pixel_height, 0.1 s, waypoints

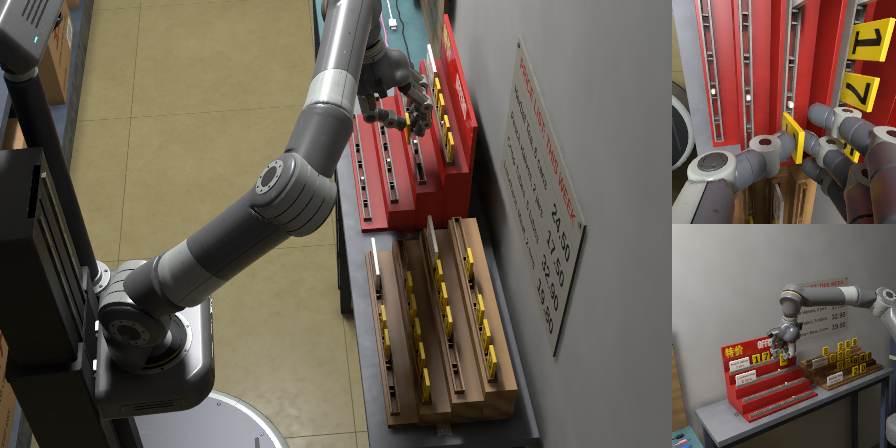R 95 1256 1425, 33 95 2, 94 -33 8, 1, tips 0 -1 172, 30 31 178, 0 23 180, -30 31 178. Camera 1448, -2 73 68, 100 2 0

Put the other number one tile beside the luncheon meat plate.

R401110195501499502499t500501500i500500500m500496499r500500500
